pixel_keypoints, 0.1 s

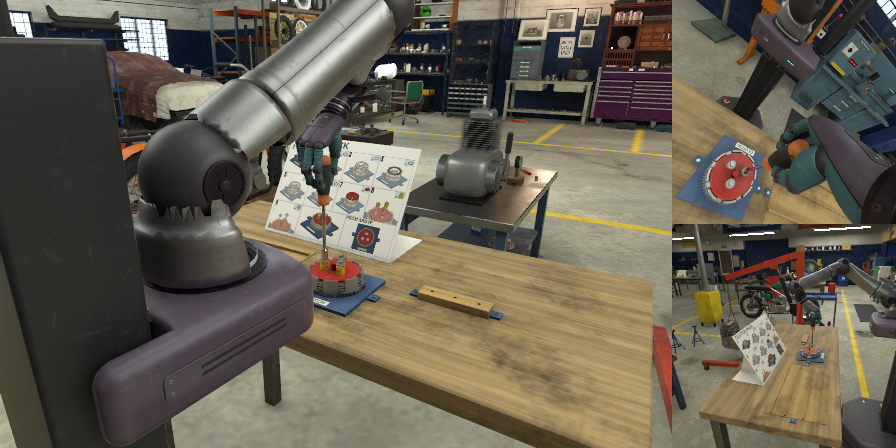R -25 -89 963, 0 94 34, -58 28 -77, 24, tips 15 27 124, 23 66 125, 6 65 125, -10 40 61, -21 40 56. Base. Camera 489, 0 -94 -34

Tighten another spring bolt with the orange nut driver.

R486347499493433487481436512t502515496i499492498m500493497r500500497l500500498 B500500500
